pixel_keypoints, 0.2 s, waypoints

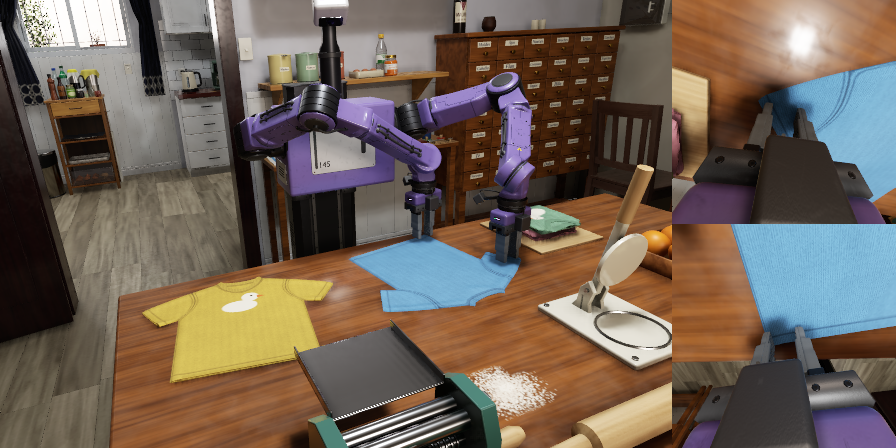R 247 23 1334, 5 94 35, -85 22 -48, 32. L 431 77 1180, 5 93 36, -85 23 -48, 32. Base. Camera 531, -5 -93 -35

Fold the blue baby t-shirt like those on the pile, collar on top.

R586450500 L673479501
